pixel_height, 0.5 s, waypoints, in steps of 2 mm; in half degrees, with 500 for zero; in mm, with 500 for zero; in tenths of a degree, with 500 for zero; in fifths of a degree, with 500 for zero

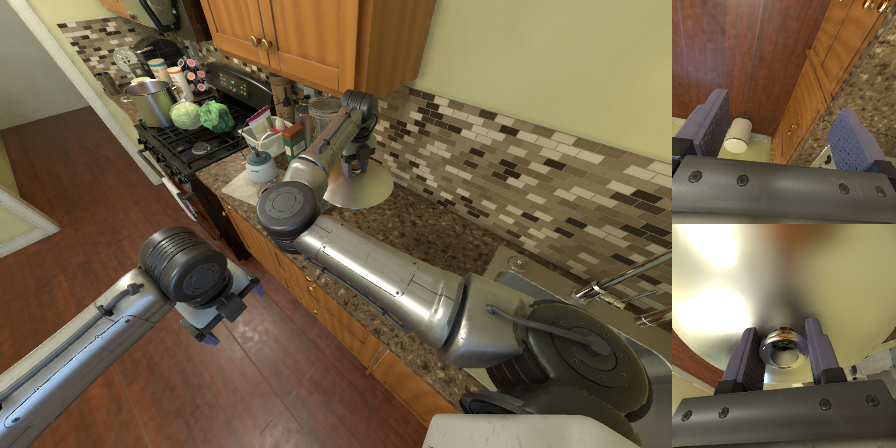R 54 413 555, 0 100 1, 89 -1 45, 40. L -189 425 145, 0 100 0, 58 0 81, 94. Base. Head -54 50. Camera 1656, 0 77 64, 100 0 0

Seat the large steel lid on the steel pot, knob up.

R353167622500500500490 L232309616 B520497505
